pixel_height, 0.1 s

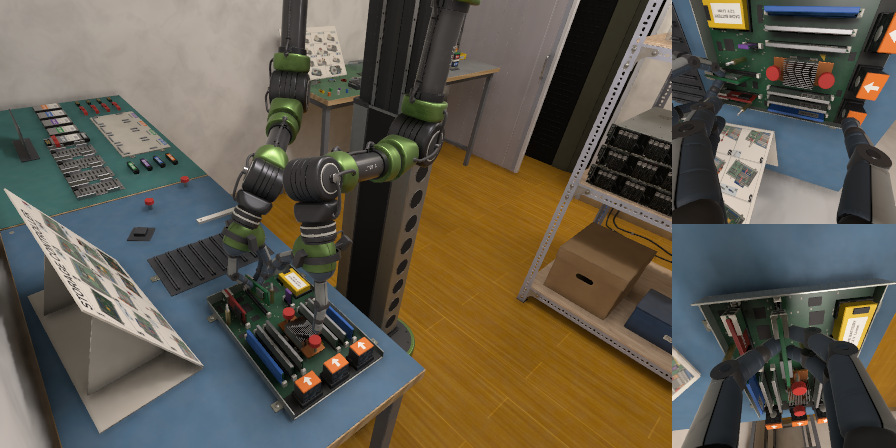R -141 639 687, 14 99 -8, 76 -6 64, 2, tips 0 -10 145, 12 12 148, -12 7 146. L -35 551 560, -28 95 11, 59 26 -77, 126, tips 0 75 145, 12 -74 147, -12 -74 146. Base. Camera 702, 4 57 82, 100 -7 0

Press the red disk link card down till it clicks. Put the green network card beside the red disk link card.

R251280060502502501498t500515493i500483493m500488494 L296294152t500499500i500500500m500500500 B500500500
